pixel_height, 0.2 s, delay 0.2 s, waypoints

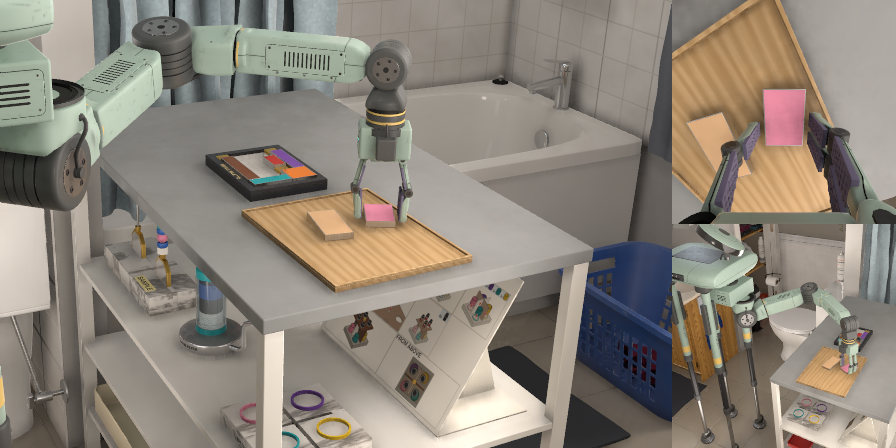R 101 710 1730, 0 100 0, 100 0 3, 61. Base. Camera 745, 1 39 92, 100 -4 0

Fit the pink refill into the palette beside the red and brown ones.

R379207034500499500484 B500500500
